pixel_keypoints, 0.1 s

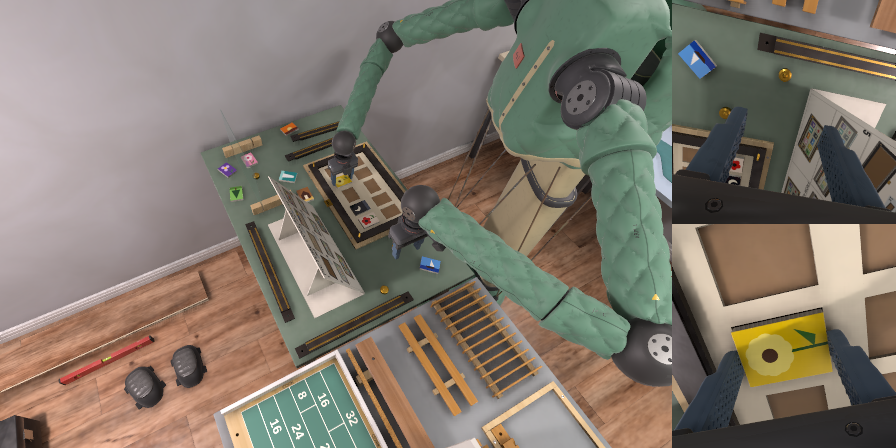R 25 -184 1619, -2 54 84, 89 -38 26, 67. L 194 70 1081, 0 56 83, -90 37 -25, 58. Base. Camera 1267, 1 -56 -83

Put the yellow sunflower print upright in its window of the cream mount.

R506402501494438499516425502 L576500500 B500500500
